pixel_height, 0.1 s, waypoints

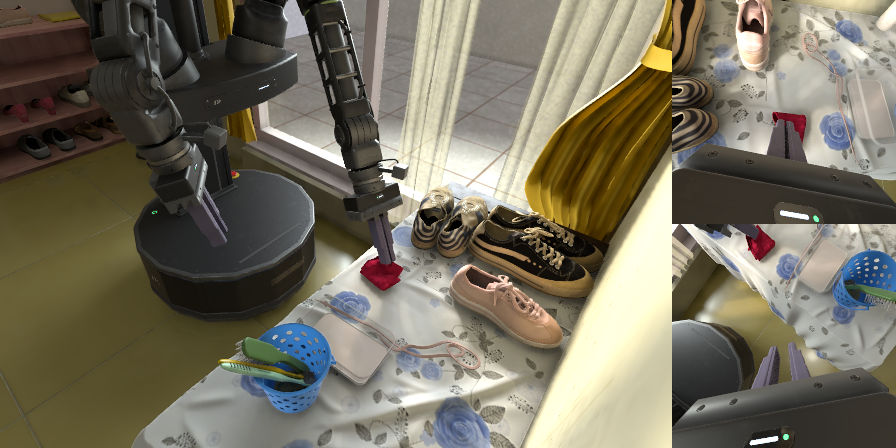R -192 430 505, 26 96 4, 16 0 -99, 18. L 119 548 580, 28 87 -41, -80 -3 -60, 3. Camera 595, 2 63 78, 100 -2 0

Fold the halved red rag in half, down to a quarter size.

R217232166 L380253060499499503503
